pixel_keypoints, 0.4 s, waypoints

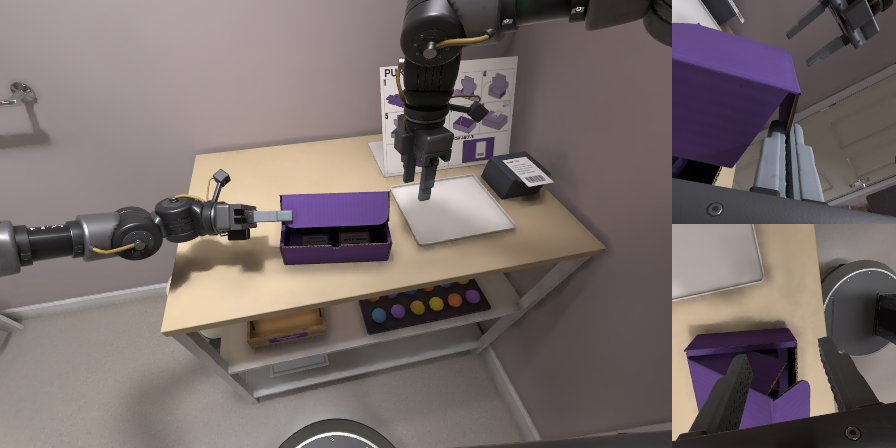R 154 -75 549, 7 76 65, 24 62 -75, 55. L -97 -16 567, 100 -3 3, 3 2 -100, 2. Base. Head -4 49. Camera 1409, 0 -66 -75

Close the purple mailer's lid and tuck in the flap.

R532332506525413513532449470 L387488474449482479449487467 B500500500 E502501
